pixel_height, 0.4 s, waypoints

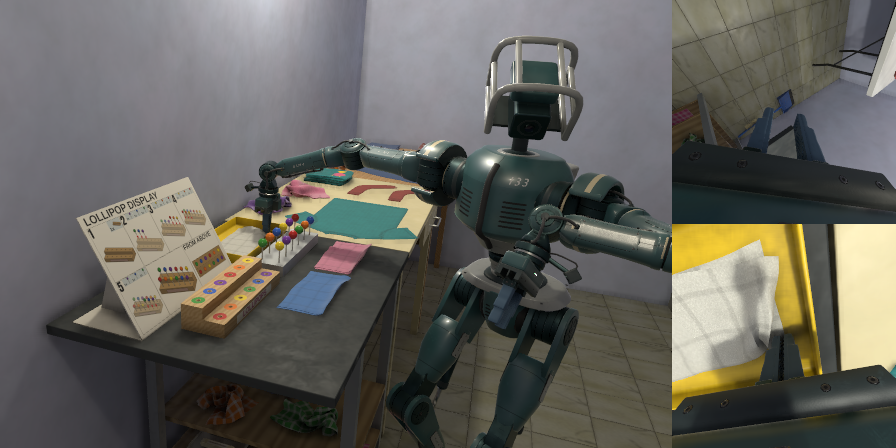R -202 637 1745, -3 100 0, 31 1 95, 3. L 341 478 888, -42 82 -39, -60 -57 -56, 28. Base. Camera 659, 2 33 94, 100 -7 0

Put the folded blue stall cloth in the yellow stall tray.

R266214075500500500514 L498318182501500500500 B500500500
